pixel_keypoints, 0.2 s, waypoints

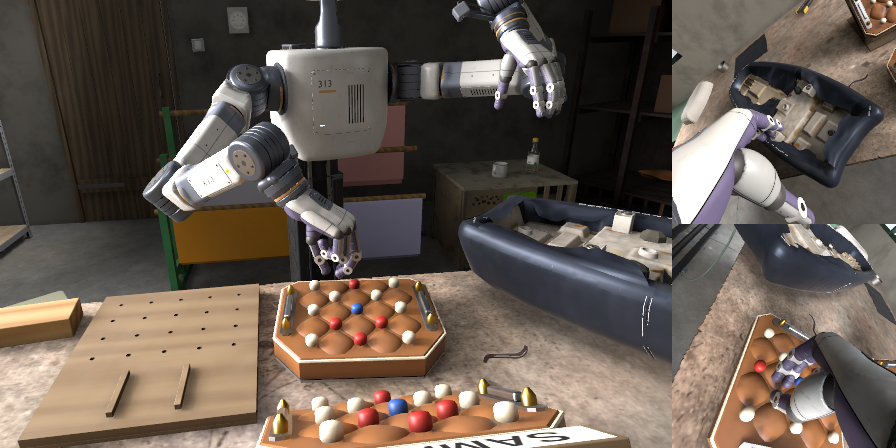R -5 71 780, 2 93 36, 99 4 -17, 8, tips 15 35 124, 24 58 125, 7 59 125, -10 40 66, -21 39 60. L 346 -221 893, 2 93 36, -38 -33 86, 96, tips 15 12 123, 21 -106 124, 4 -106 125, -13 -107 122, -28 -104 102. Base. Camera 436, -2 -93 -36

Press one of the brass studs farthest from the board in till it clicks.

R530458501524561500536562501t500503500i500495500m500495500r500500500l500500500 L689222500661319500705329500 B500500500
